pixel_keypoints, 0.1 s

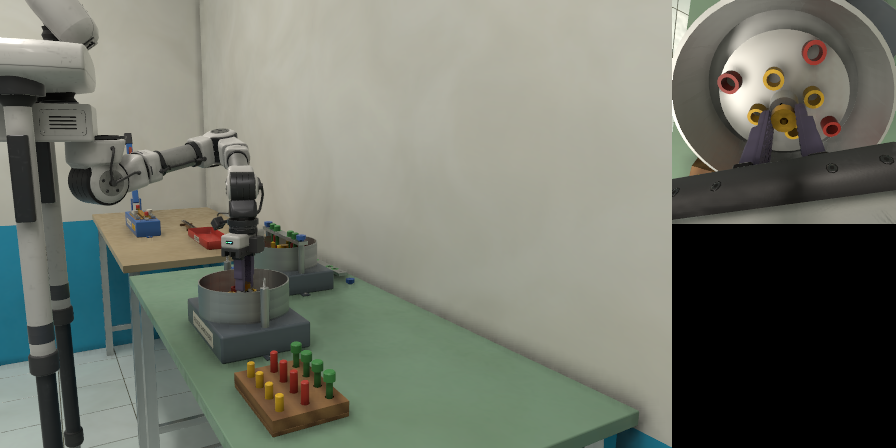R -210 137 1239, -1 99 17, 38 -15 91, 25. Base. Camera 1290, 1 -99 -17

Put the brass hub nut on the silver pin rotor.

R407512500401590508414585492 B500500500
